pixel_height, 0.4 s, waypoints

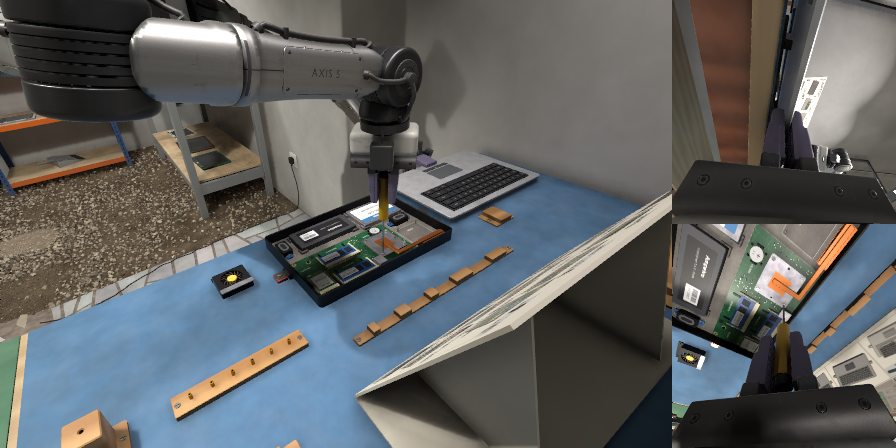R 59 266 505, 0 100 0, 98 0 -21, 16. L 220 394 876, 55 0 -83, 0 -100 0, 5. Base. Camera 406, -4 54 84, 100 7 0

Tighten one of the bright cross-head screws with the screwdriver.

R383194134500615500484 L427165012500500500495 B500500500
